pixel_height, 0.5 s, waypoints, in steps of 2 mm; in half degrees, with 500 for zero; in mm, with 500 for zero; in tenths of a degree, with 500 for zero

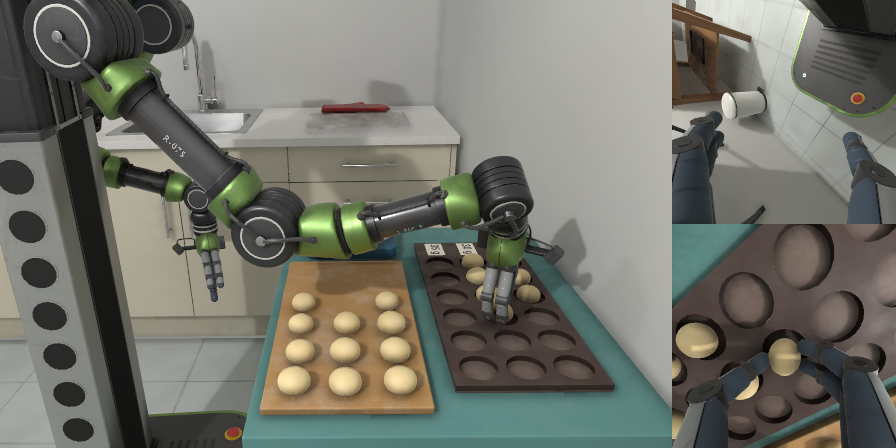R 265 469 781, 0 100 0, -51 0 -86, 28, tips 0 -23 145, 12 22 146, -12 22 146. L -308 638 1163, 20 76 -62, -24 65 72, 126, tips 0 75 145, 12 -74 147, -12 -74 147. Base. Camera 1351, -1 38 93, 100 2 0

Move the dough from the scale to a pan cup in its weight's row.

R496292453500501500513t500491500i500509500m500509500 L214289356 B500500500
